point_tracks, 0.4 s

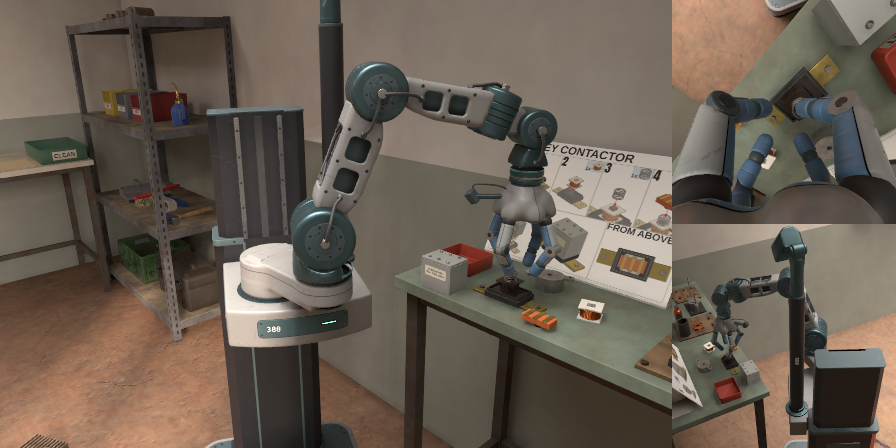R 355 75 1021, 3 95 31, 77 -22 60, 43, tips 0 -32 157, 32 0 157, 0 31 158, -33 0 157. Base. Camera 496, -2 -95 -32
0: (523.2, 202.4, 0.984)
1: (508.7, 266.4, 1.003)
2: (527.2, 257.7, 1.040)
3: (0.000, -0.032, 0.157)
4: (0.032, 0.000, 0.157)
5: (0.000, 0.031, 0.158)
6: (-0.033, 0.000, 0.157)
base: (0.000, 0.000, 0.000)

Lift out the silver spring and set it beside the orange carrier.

0: (516.5, 200.0, 1.006)
1: (502.0, 262.6, 1.025)
2: (520.4, 254.2, 1.064)
3: (0.000, -0.031, 0.157)
4: (0.032, 0.000, 0.158)
6: (-0.032, 0.000, 0.157)
base: (0.000, 0.000, -0.001)
